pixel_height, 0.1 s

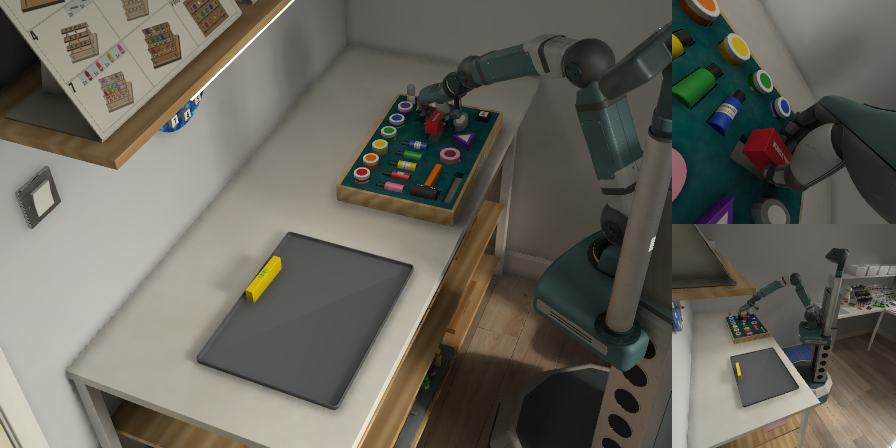R 186 1247 1812, 14 95 27, -84 -3 53, 28, tips 16 26 124, 22 67 125, 4 70 126. Base. Camera 1338, -4 66 75, 100 6 0

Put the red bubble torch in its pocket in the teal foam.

R435118090503499500485t501517495i499490497m500491497 B500500500
